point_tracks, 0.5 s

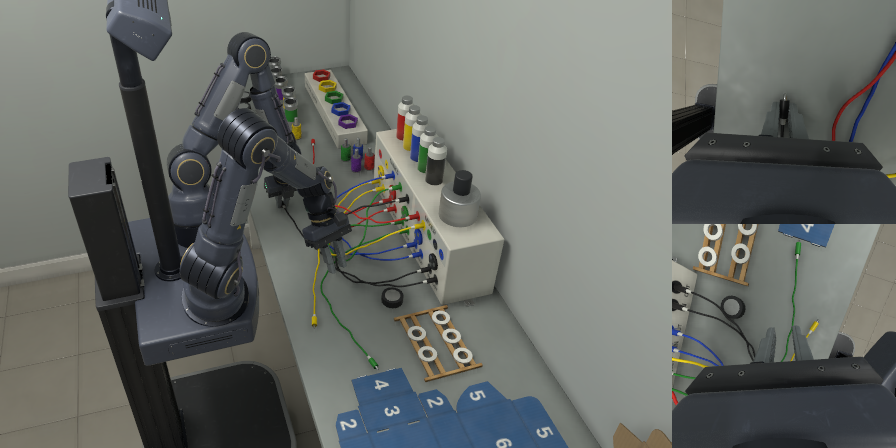R 2 102 1645, 25 90 36, -78 40 -48, 23. L -167 -66 2066, -11 58 81, 91 -26 31, 12. Base. Camera 1301, 0 -76 -65
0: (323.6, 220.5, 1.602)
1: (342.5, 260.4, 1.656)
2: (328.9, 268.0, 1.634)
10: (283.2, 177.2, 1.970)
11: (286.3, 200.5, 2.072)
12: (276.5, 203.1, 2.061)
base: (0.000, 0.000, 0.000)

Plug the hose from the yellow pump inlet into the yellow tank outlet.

0: (309.4, 242.2, 1.613)
1: (324.6, 286.1, 1.649)
2: (307.9, 290.0, 1.639)
10: (283.3, 177.5, 1.971)
11: (284.7, 201.2, 2.071)
12: (278.7, 202.8, 2.065)
